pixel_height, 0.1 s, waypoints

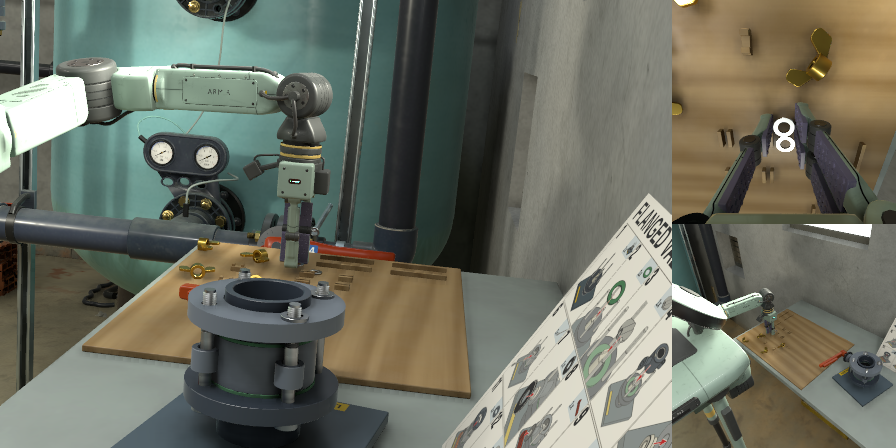R -38 339 1383, 0 100 0, 10 0 99, 23. Base. Camera 376, 2 20 98, 100 -8 0

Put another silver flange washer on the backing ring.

R291247050500502500495 B500500500
